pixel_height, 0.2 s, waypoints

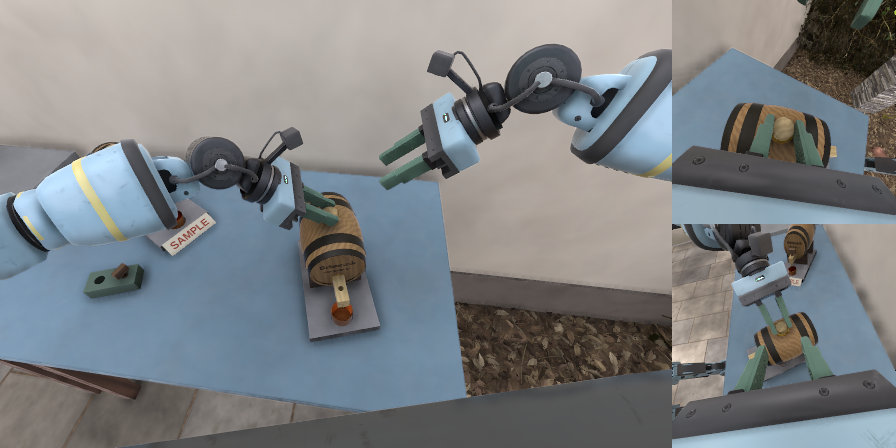R 82 302 364, -73 68 7, 8 -1 100, 46. L -13 401 364, 75 65 13, 17 0 -99, 27. Base. Camera 592, 0 77 64, 100 0 0

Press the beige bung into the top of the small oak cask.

R388167290 L327216179498500503473 B500500500
